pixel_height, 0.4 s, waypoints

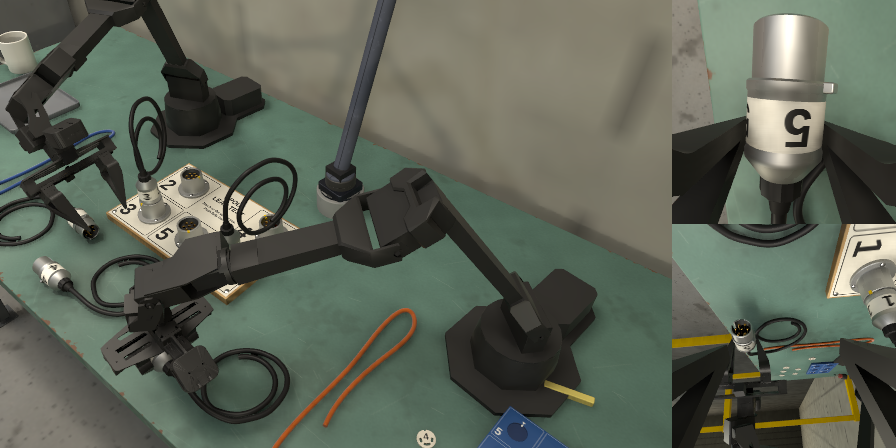R -370 612 682, 55 72 -43, 64 -3 77, 66. L -253 727 484, -15 98 15, 73 1 68, 39. Camera 794, 0 68 73, 100 -1 0

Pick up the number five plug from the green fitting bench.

R104212182500500500499 L169340094501556502495
